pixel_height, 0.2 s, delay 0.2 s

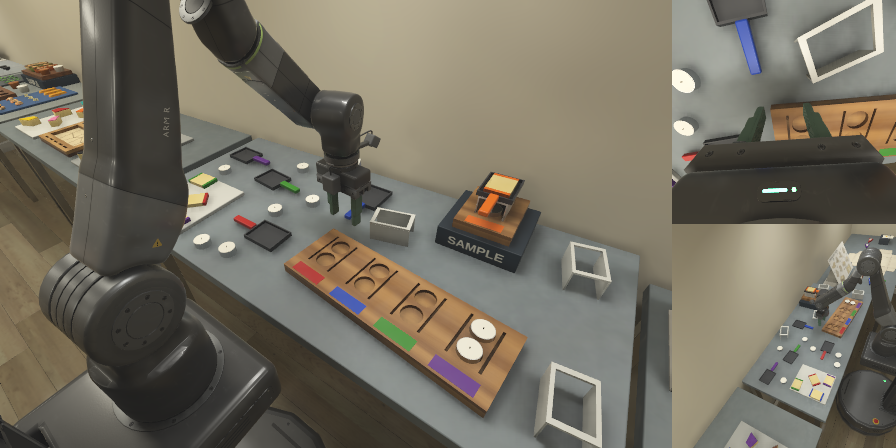R -4 441 588, 1 100 -1, 73 -1 -69, 54. Base. Camera 512, -3 62 78, 100 5 0

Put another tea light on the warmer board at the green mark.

R322192070501500500500 B500500500
